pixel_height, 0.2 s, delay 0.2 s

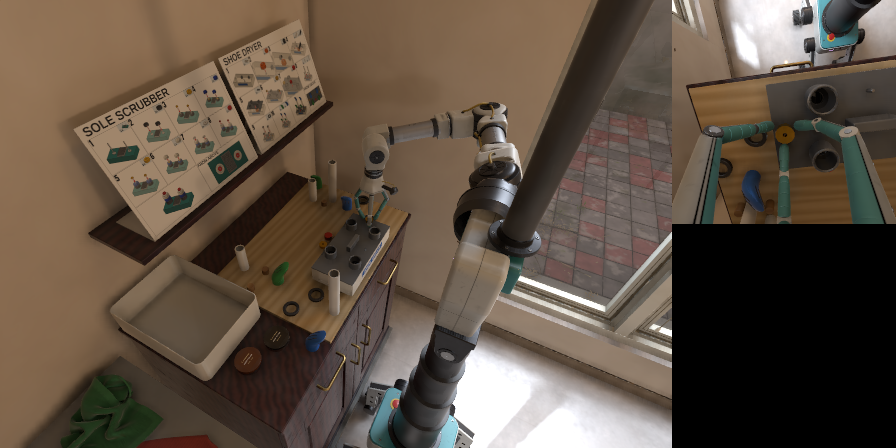R 120 927 985, 0 100 1, -92 0 -40, 35, tips 0 -24 199, 21 12 200, -21 12 199. Base. Camera 1019, 0 69 72, 100 0 0

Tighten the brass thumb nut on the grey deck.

R368219091501394500501t500499501i501500500m499500500 B500500500
